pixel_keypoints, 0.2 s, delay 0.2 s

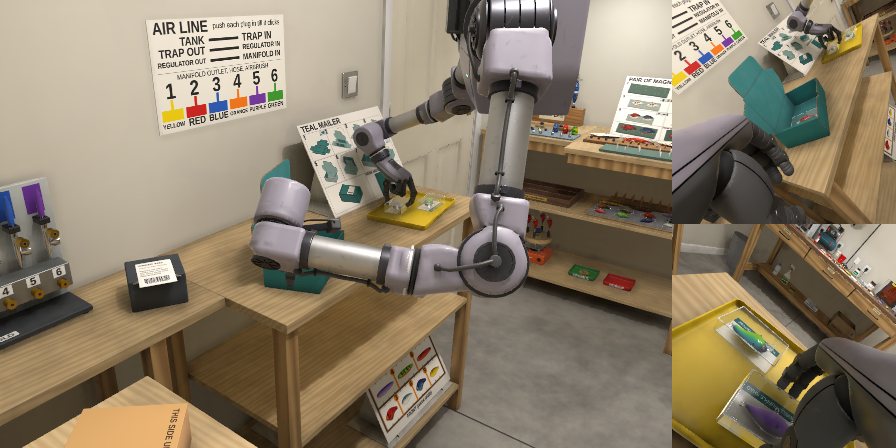R 196 -75 1773, 0 92 38, 88 18 -44, 57, tips 15 11 124, 24 83 126, 5 82 126, -11 40 66, -27 38 60. L -87 88 1039, -2 86 50, 17 50 -85, 31, tips 15 -23 125, 23 -70 126, 5 -70 125, -11 -40 66, -27 -38 59. Base. Camera 638, 0 -93 -38

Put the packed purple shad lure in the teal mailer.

R563414502553466500569470505t501513499i500493499m500493498r500500498l500500498 L451485500t500500500i500500500r500500500l500500500
